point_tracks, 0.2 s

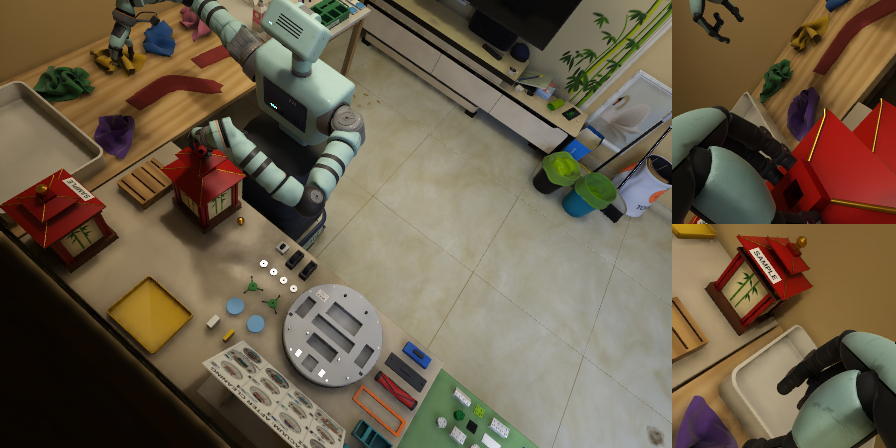R -676 -520 1266, -22 48 85, -42 74 -53, 27, tips 13 12 104, 13 67 105, 5 37 62. L -407 -222 1194, -30 48 82, 72 68 -13, 31, tips 13 -15 103, 18 -59 106, 1 -59 108. Base. Camera 1320, 22 -48 -85
0: (114.2, 26.5, 1.165)
1: (128.8, 56.7, 1.279)
2: (118.5, 64.2, 1.254)
3: (0.013, 0.012, 0.104)
4: (0.013, 0.067, 0.105)
5: (0.005, 0.037, 0.062)
10: (201.3, 121.7, 1.096)
11: (206.0, 154.9, 1.191)
12: (194.5, 143.8, 1.198)
13: (0.013, -0.015, 0.103)
14: (0.018, -0.059, 0.106)
15: (0.001, -0.059, 0.108)
base: (0.000, 0.000, 0.000)

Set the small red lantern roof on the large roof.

0: (114.3, 26.5, 1.164)
1: (128.8, 56.6, 1.278)
2: (118.5, 64.3, 1.254)
10: (203.0, 123.2, 1.111)
11: (205.4, 153.9, 1.208)
12: (197.5, 145.9, 1.213)
13: (0.013, -0.031, 0.100)
14: (0.018, -0.051, 0.105)
15: (0.002, -0.052, 0.106)
